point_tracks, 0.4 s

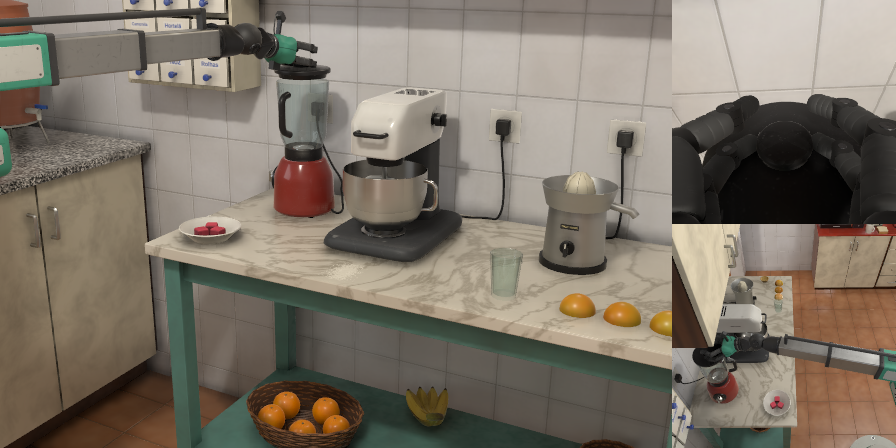R -88 -436 2077, 49 -1 87, 86 16 -48, 37, tips 19 -27 147, 18 26 147, -18 30 147, -18 -30 147. Camera 658, 0 -95 -31
0: (275.5, 47.5, 1.973)
1: (292.1, 55.1, 2.091)
2: (310.4, 56.4, 2.063)
3: (0.019, -0.027, 0.147)
4: (0.018, 0.026, 0.147)
5: (-0.018, 0.030, 0.147)
6: (-0.018, -0.030, 0.147)

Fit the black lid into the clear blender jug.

0: (275.7, 58.9, 1.981)
1: (292.2, 65.7, 2.100)
2: (310.6, 67.1, 2.072)
5: (-0.018, -0.009, 0.130)
6: (-0.018, 0.009, 0.130)
